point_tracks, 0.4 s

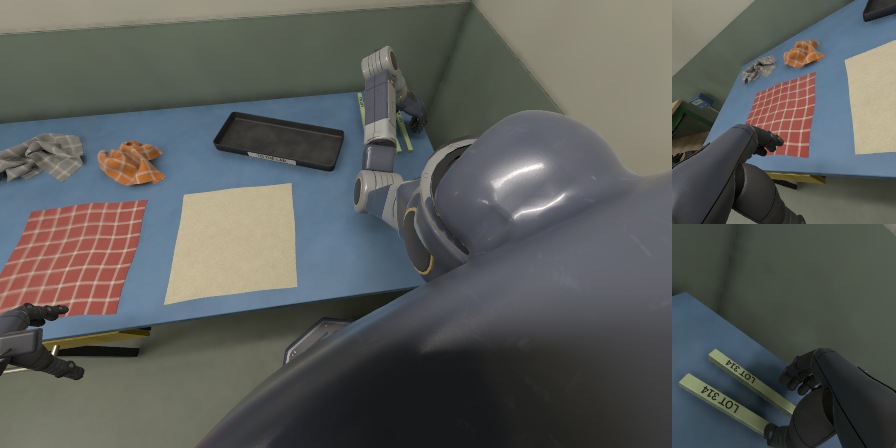R 207 -309 791, -2 40 92, 98 -16 9, 50, tips 14 14 124, 21 79 126, 4 80 126, -13 80 121, -28 82 110. L -440 190 412, 0 47 88, 64 68 -36, 96, tips 15 12 123, 21 -106 124, 4 -106 125, -13 -107 122, -28 -104 102. Base. Head -40 62. Camera 1452, 0 -47 -88
0: (412.8, 89.8, 0.681)
1: (390.5, 125.2, 0.788)
2: (412.0, 122.4, 0.794)
3: (0.014, 0.014, 0.124)
4: (0.021, 0.079, 0.126)
5: (0.004, 0.080, 0.126)
6: (-0.013, 0.080, 0.121)
7: (-0.028, 0.082, 0.110)
10: (-30.0, 333.8, 0.306)
11: (73.8, 371.6, 0.391)
12: (55.3, 311.3, 0.433)
13: (0.015, 0.012, 0.123)
14: (0.021, -0.106, 0.124)
15: (0.004, -0.106, 0.125)
16: (-0.013, -0.107, 0.122)
17: (-0.028, -0.104, 0.102)
base: (0.000, 0.000, 0.000)
head: (-0.698, 1.083)

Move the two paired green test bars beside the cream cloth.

0: (408.4, 86.0, 0.688)
1: (385.1, 122.8, 0.793)
2: (411.1, 119.6, 0.800)
3: (0.015, 0.007, 0.124)
4: (0.021, 0.086, 0.126)
5: (0.004, 0.086, 0.126)
6: (-0.013, 0.087, 0.121)
7: (-0.027, 0.088, 0.109)
10: (-30.0, 333.9, 0.306)
11: (73.8, 371.6, 0.391)
12: (55.2, 311.2, 0.433)
